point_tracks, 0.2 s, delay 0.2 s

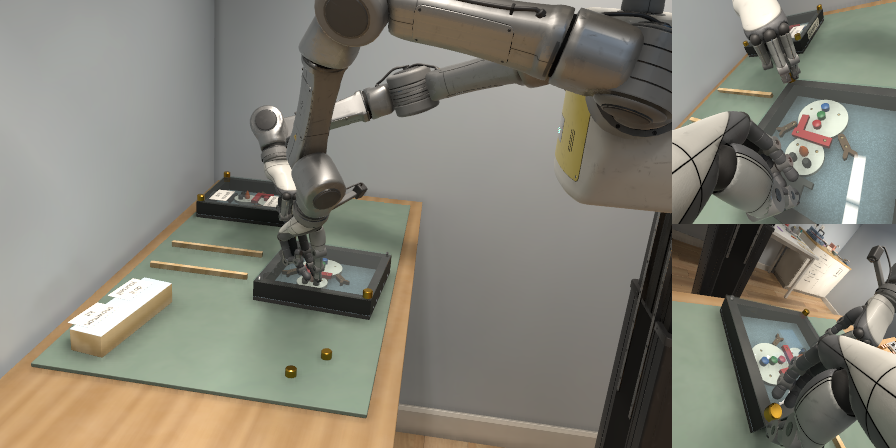R -97 8 1547, -8 94 34, 49 33 -81, 23, tips 15 31 134, 26 70 136, 6 70 135, -11 45 63. L -44 95 1355, 19 92 35, 61 17 -77, 5, tips 17 -40 135, 26 -61 135, 7 -61 135, -11 -43 71. Base. Camera 635, 6 -93 -35
0: (293.9, 174.4, 1.506)
1: (286.5, 223.6, 1.564)
2: (295.0, 230.1, 1.529)
3: (0.015, 0.031, 0.134)
4: (0.026, 0.070, 0.136)
5: (0.006, 0.070, 0.135)
6: (-0.011, 0.045, 0.063)
10: (299.6, 214.6, 1.313)
11: (316.1, 273.5, 1.345)
12: (308.5, 270.6, 1.365)
13: (0.017, -0.040, 0.135)
14: (0.026, -0.061, 0.135)
15: (0.007, -0.061, 0.135)
16: (-0.011, -0.043, 0.071)
base: (0.000, 0.000, 0.000)

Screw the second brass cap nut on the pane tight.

0: (292.5, 174.5, 1.503)
1: (280.4, 225.9, 1.547)
2: (300.5, 228.0, 1.543)
3: (0.015, 0.030, 0.134)
4: (0.026, 0.071, 0.136)
5: (0.006, 0.071, 0.135)
6: (-0.011, 0.044, 0.070)
10: (299.4, 217.7, 1.315)
11: (318.2, 277.0, 1.343)
12: (307.0, 272.7, 1.372)
14: (0.026, -0.062, 0.135)
15: (0.009, -0.084, 0.143)
16: (-0.011, -0.043, 0.072)
